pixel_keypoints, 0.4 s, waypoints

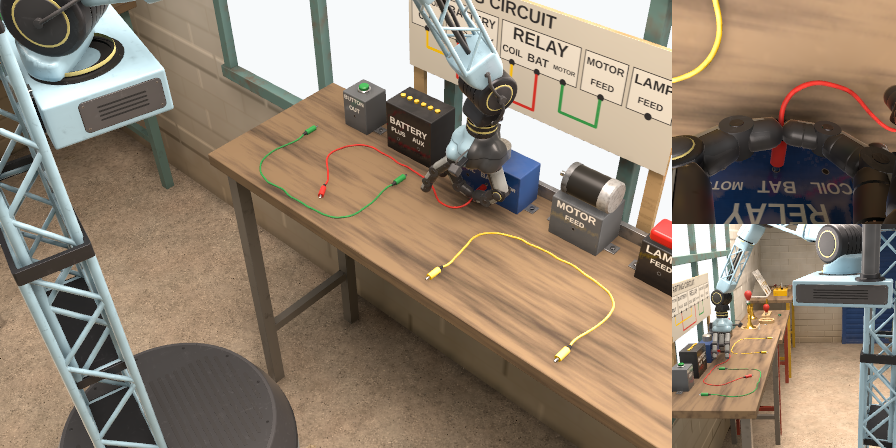R 281 -57 1668, 2 70 71, -76 -45 46, 0, tips 0 -13 158, 30 94 176, 0 8 160, -30 94 176. Base. Camera 1114, -7 -75 -66

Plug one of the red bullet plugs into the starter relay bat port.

R641387500639457500631451500t500512492i500500500m500480487r500501500 B500500500
